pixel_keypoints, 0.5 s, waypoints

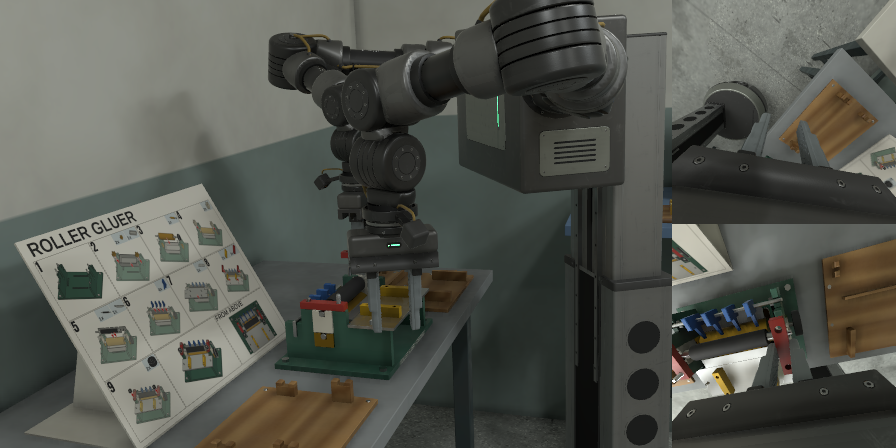R 51 51 1501, 7 97 21, 37 -22 90, 17. L 78 125 1002, 7 98 21, -100 7 -3, 38. Base. Camera 527, -7 -97 -21

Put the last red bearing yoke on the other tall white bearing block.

R522455502524548504528543499 L554507501536644500580639500 B500500501
